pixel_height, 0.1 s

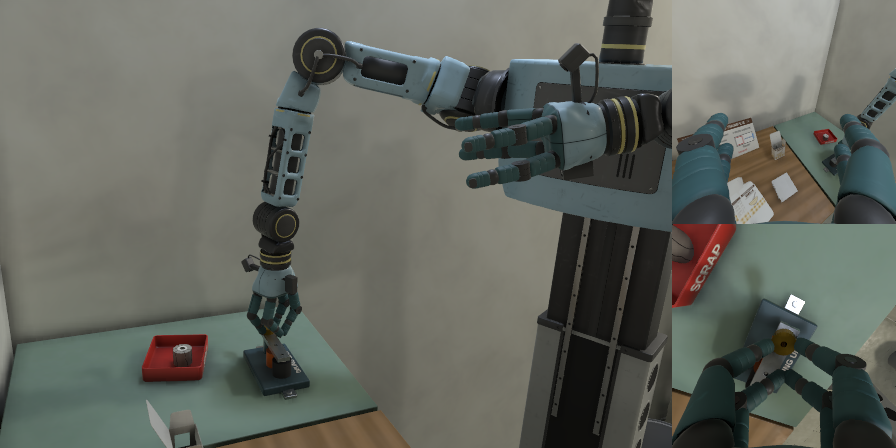R -100 544 1037, 0 100 0, 65 0 76, 18, tips 18 -17 130, 19 17 131, -19 5 127, -19 -5 127. L 155 108 641, -96 22 14, 14 -3 99, 112, tips 19 66 131, 19 -66 131, -19 -66 131, -19 66 131. Camera 620, 1 30 95, 100 -4 0

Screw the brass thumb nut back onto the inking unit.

R273328077500513500485t500520491i499469484m500481489r500519488 L472148512500500500500
